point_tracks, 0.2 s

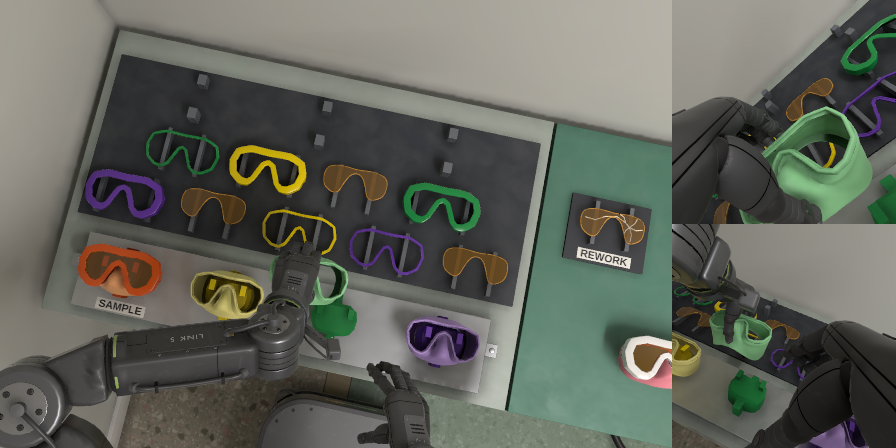R 46 248 865, -46 5 89, 18 -97 15, 81, tips 12 -9 104, 18 87 105, 3 88 106, -10 88 102, -23 85 88. L -44 88 988, 2 14 99, -22 97 -13, 60, tips 13 -3 105, 17 -76 106, 4 -75 105, -10 -77 102, -23 -72 92. Base. Camera 1146, 1 -14 -99
0: (418.6, 423.0, 0.758)
1: (361.9, 439.5, 0.857)
2: (374.7, 365.8, 0.872)
3: (0.012, -0.009, 0.104)
4: (0.018, 0.087, 0.105)
5: (0.003, 0.088, 0.106)
6: (-0.010, 0.088, 0.102)
7: (-0.023, 0.085, 0.088)
10: (301.8, 274.3, 0.870)
11: (301.6, 303.3, 0.983)
12: (312.9, 253.8, 0.994)
13: (0.013, -0.003, 0.105)
14: (0.017, -0.076, 0.106)
15: (0.004, -0.075, 0.105)
16: (-0.010, -0.077, 0.102)
17: (-0.023, -0.072, 0.092)
base: (0.000, 0.000, 0.000)

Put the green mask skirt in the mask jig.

0: (419.0, 422.8, 0.759)
1: (362.2, 439.5, 0.858)
2: (375.0, 365.8, 0.872)
4: (0.018, 0.086, 0.105)
6: (-0.010, 0.089, 0.102)
7: (-0.023, 0.086, 0.087)
10: (326.0, 307.8, 0.874)
11: (323.3, 328.8, 0.988)
12: (332.4, 288.2, 0.997)
13: (0.012, -0.021, 0.104)
14: (0.017, -0.068, 0.106)
15: (0.004, -0.069, 0.105)
16: (-0.010, -0.074, 0.102)
